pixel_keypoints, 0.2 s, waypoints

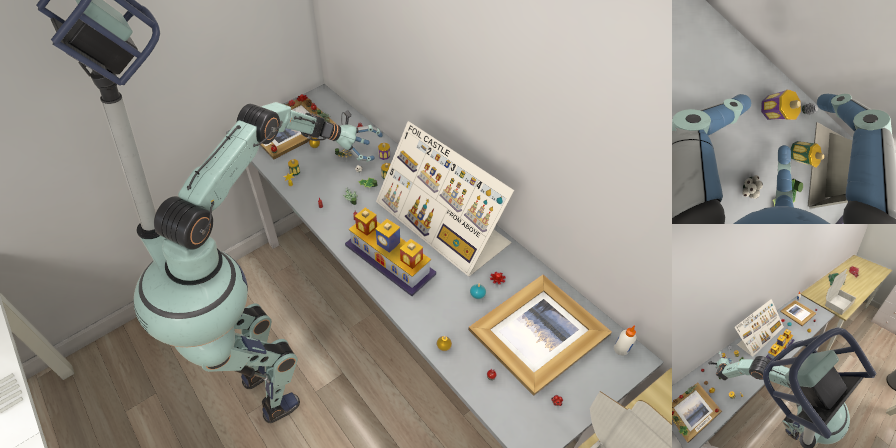R 134 -296 2109, 87 21 44, 37 32 -87, 84, tips 0 -50 146, 44 25 147, -43 25 147. Base. Camera 1474, -10 -65 -75

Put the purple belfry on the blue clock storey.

R508368501531378499542385503t500505500i494497500m506496500
